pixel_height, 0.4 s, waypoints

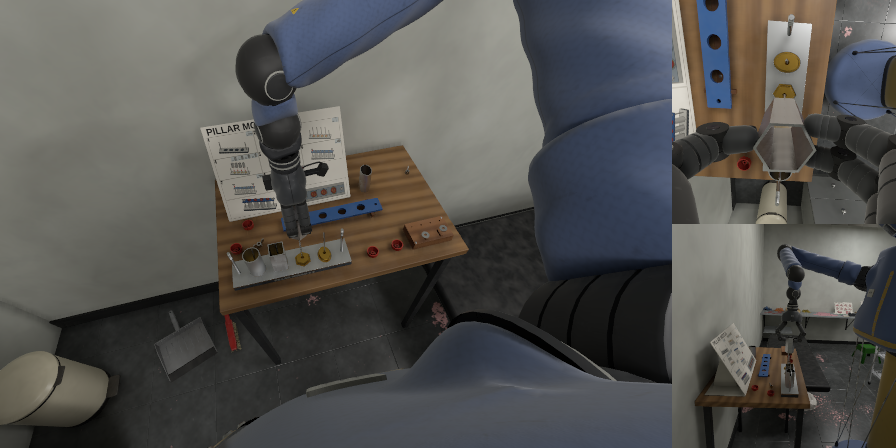R -98 565 432, 0 100 1, 26 1 -97, 37, tips 0 -33 158, 15 26 161, -15 26 161. Head -22 53. Camera 783, 0 81 59, 100 0 0

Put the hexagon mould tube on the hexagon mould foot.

R295220207500500501485t500509497i500492497m500492497
